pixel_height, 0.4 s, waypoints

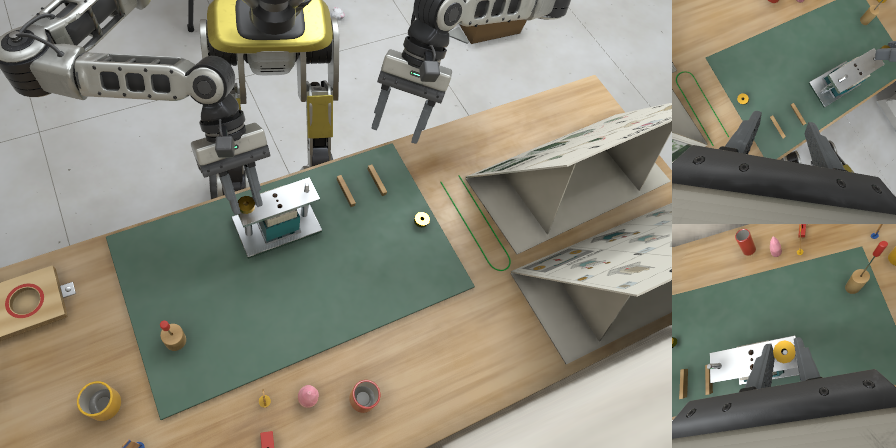R -72 821 450, 25 81 -54, -91 0 -42, 28. L 181 769 581, -17 86 -48, -95 -1 32, 62. Base. Camera 959, 9 89 45, 100 -10 0

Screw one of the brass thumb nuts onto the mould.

R245204128500500500472 B500500500
